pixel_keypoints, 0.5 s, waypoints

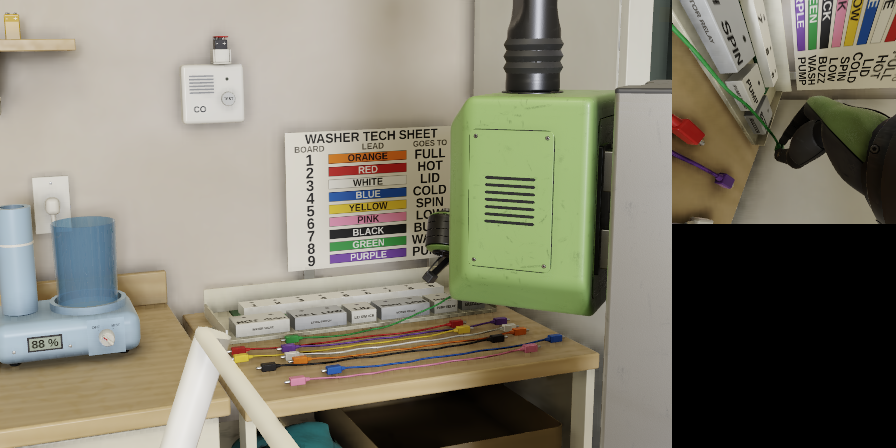R 305 114 1856, 72 58 38, -27 -27 92, 1, tips 15 36 124, 16 59 125, 6 44 63, -10 42 56. Base. Camera 542, -1 -98 -19

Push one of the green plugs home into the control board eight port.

R601489512631555514629549511t501510497i501490497m500501499r500500500 B500500500
